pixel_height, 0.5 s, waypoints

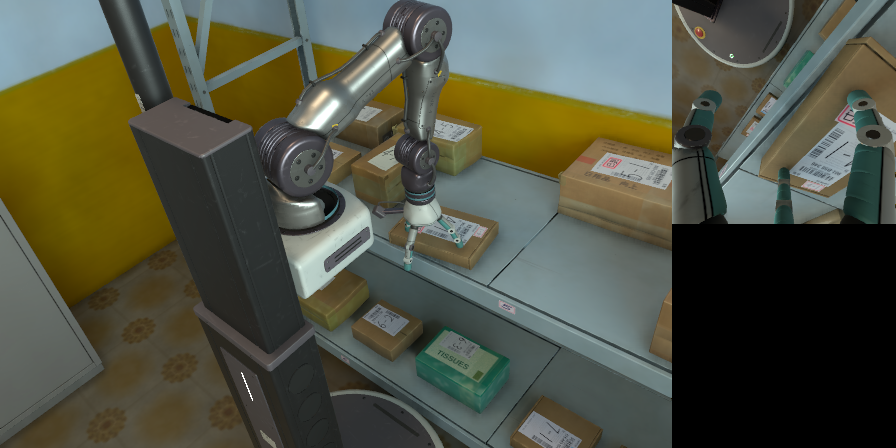R 67 803 941, 1 100 1, 59 -1 81, 119, tips 0 -70 122, 62 36 122, -61 35 122. Camera 845, -9 60 79, 99 15 0

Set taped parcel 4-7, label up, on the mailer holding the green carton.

R414197140500502500500t500484490i513507490m486508490
